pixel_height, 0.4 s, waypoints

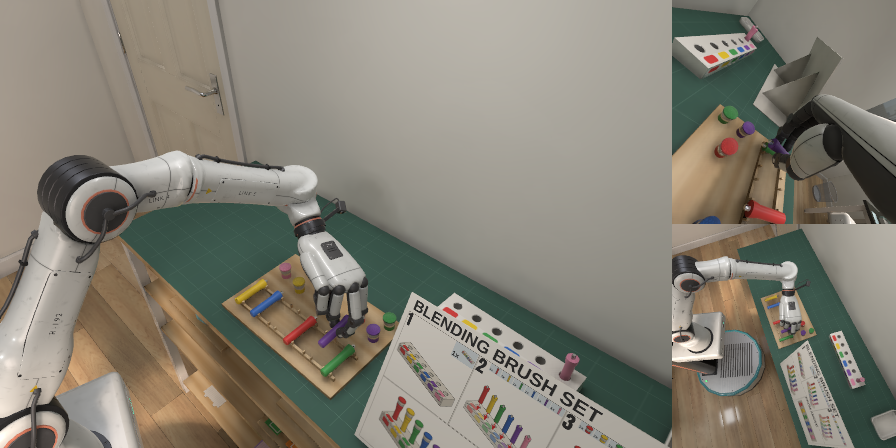R -24 768 648, -8 95 -30, 64 -18 -74, 12, tips 22 49 176, 34 83 178, 9 83 177, -14 60 80, -31 60 73. Camera 856, -3 62 79, 100 4 0

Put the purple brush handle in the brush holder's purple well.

R402321105518522451488t502518494i498491497m499492497r500500500l501500500
